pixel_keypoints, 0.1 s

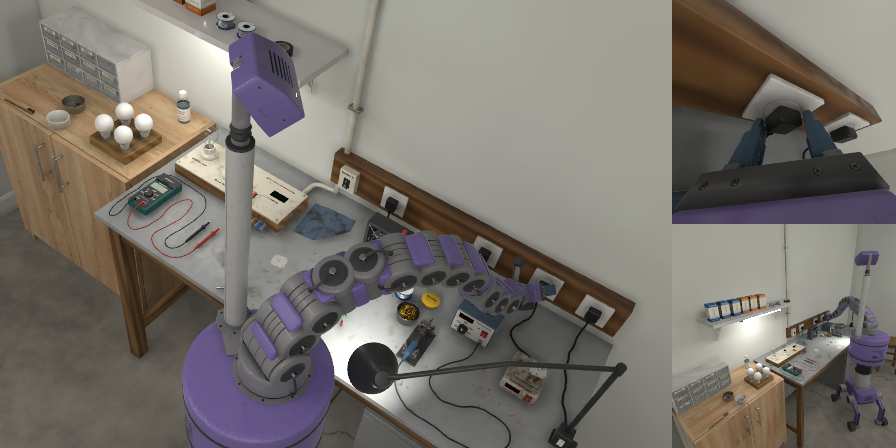R 586 190 1814, 72 0 69, 68 -15 -72, 52. Base. Camera 1474, 13 -69 -71

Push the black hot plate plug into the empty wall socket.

R681603502697599496710597509 B500500500
